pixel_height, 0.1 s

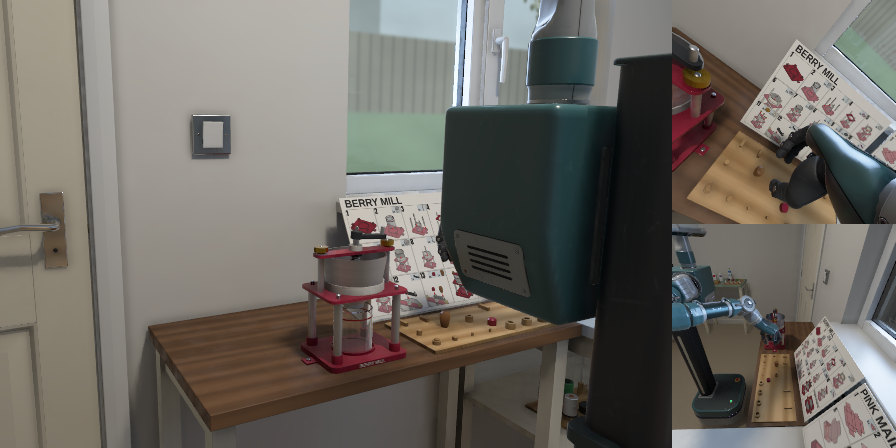R 252 274 1157, -4 100 -1, -47 -1 88, 31, tips 15 24 125, 24 69 126, 6 70 125, -10 40 66, -21 39 60. Base. Camera 445, 0 18 98, 100 -2 0

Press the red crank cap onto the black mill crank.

R471268142501505498501t500500500i500500500m500500500r500500500l500500499
